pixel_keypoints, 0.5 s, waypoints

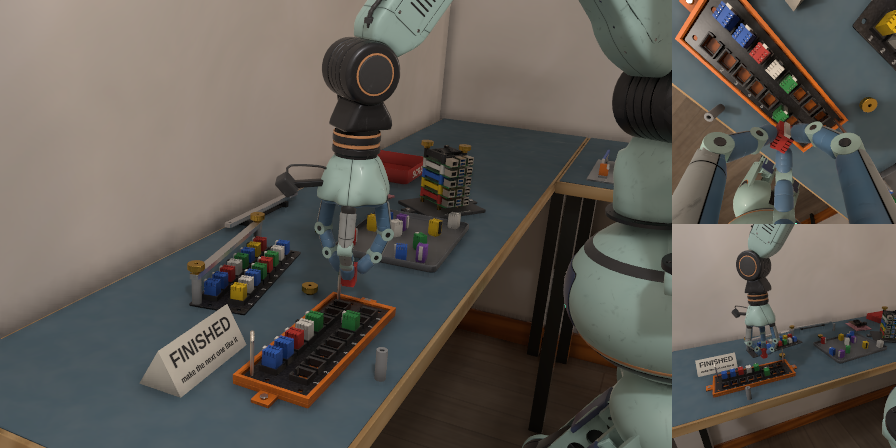R 18 53 920, -4 94 34, 17 -33 93, 17, tips 0 -16 146, 14 8 146, -15 9 146. Base. Camera 465, 5 -94 -34

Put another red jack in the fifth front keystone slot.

R511498494503632503511622486t500507497i491495495m509496496 B500500500
